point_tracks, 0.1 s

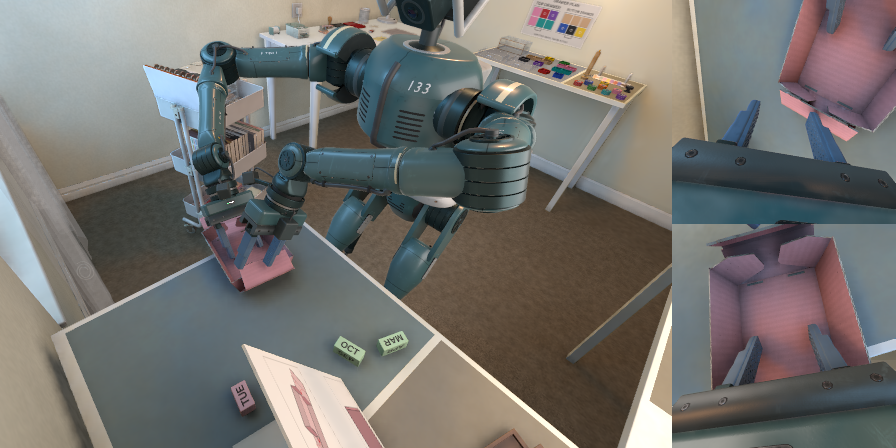R -208 54 776, 32 94 14, -80 35 -49, 58. L -154 69 649, -45 83 32, 61 3 79, 58. Base. Camera 1375, 9 -74 -67
0: (224.7, 197.0, 0.759)
1: (259.5, 240.3, 0.795)
2: (227.8, 253.4, 0.756)
10: (279.4, 205.8, 0.611)
11: (269.8, 258.0, 0.680)
12: (237.3, 260.4, 0.618)
base: (0.000, 0.000, 0.000)

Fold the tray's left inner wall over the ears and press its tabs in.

0: (226.1, 201.1, 0.765)
1: (260.6, 243.6, 0.803)
2: (229.4, 256.9, 0.765)
10: (279.1, 206.2, 0.628)
11: (270.0, 256.9, 0.698)
12: (238.2, 259.3, 0.636)
